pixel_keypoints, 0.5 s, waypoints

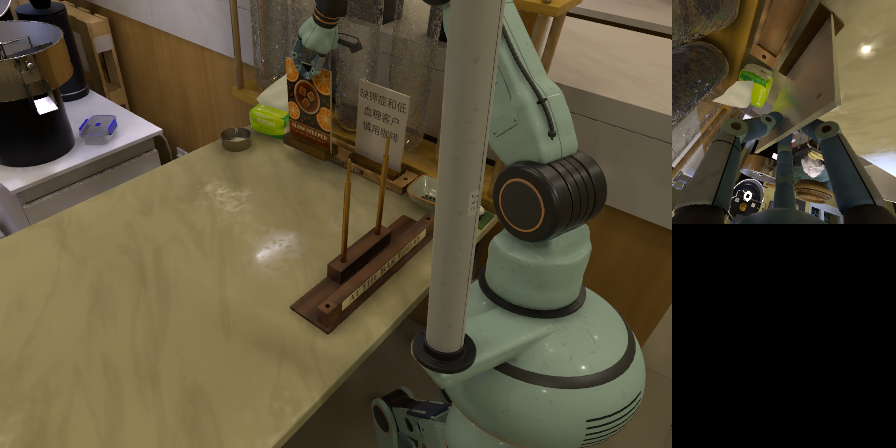R -71 -378 1241, -31 54 79, -62 52 -59, 0, tips 0 -10 146, 4 5 145, -6 5 144. Base. Camera 749, 3 -78 -63

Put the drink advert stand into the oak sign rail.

R496207523487262526476270516t500523485i475482477m523485480 B500500500
